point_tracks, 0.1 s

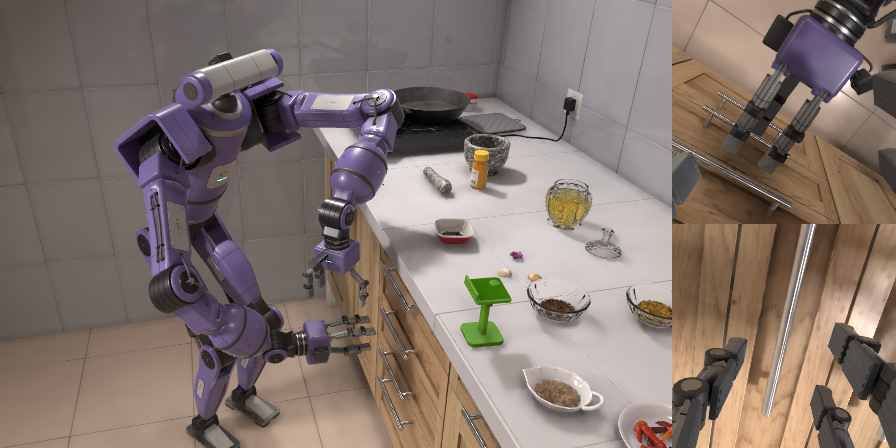R 77 308 1680, 97 -7 23, 5 -89 -46, 60. L 7 192 1595, 2 87 49, -86 -23 46, 126. Camera 1751, 0 -88 -47
0: (320.4, 340.5, 1.653)
1: (362.3, 347.3, 1.698)
2: (364.3, 323.7, 1.662)
10: (336.5, 258.0, 1.536)
11: (313.7, 289.3, 1.628)
12: (362.4, 305.4, 1.561)

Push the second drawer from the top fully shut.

done
